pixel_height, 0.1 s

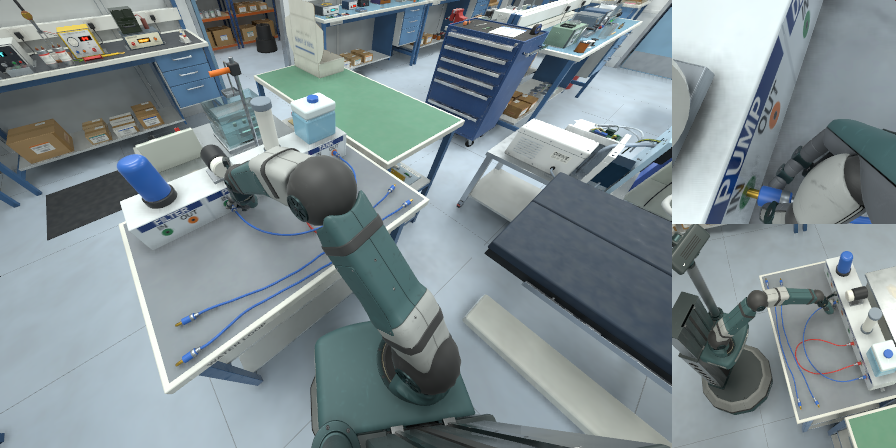R -359 585 530, -82 57 6, 53 72 45, 4, tips 16 34 124, 20 59 126, 7 45 63. Base. Camera 632, 0 79 61, 100 0 0

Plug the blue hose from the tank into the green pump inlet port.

R231205049498501499496t506533484i503465480m500500500 B500500500
